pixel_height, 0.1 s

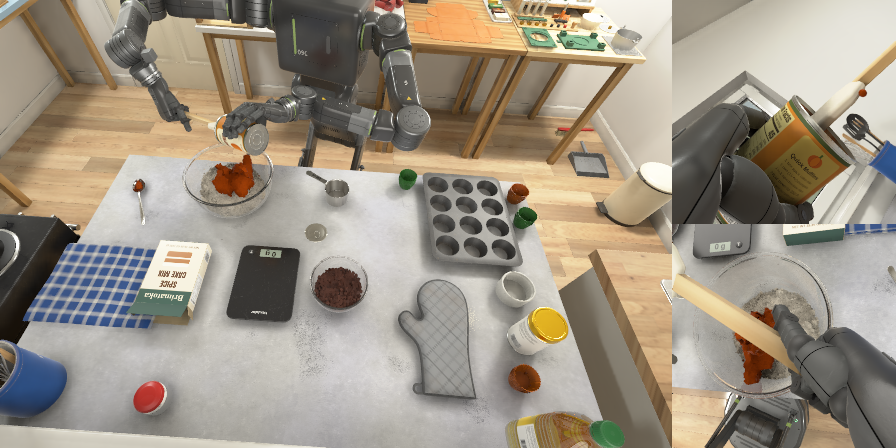R -368 629 812, 72 60 34, -17 63 -76, 0, tips 65 98 76, 23 44 58, 5 45 53, -13 42 47, -28 38 45. L -213 565 638, -41 41 -81, 51 84 17, 58, tips 17 -10 124, 20 -84 125, 4 -81 126, -13 -82 122, -27 -86 109. Base. Camera 865, 3 82 57, 100 -4 0

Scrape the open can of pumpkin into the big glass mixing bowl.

R204111257522494483500t499497504i501501498m500502500r500502500l500500500 L238139303484504508485t501459491i500524498m500512498r500504500l500501500 B500500500
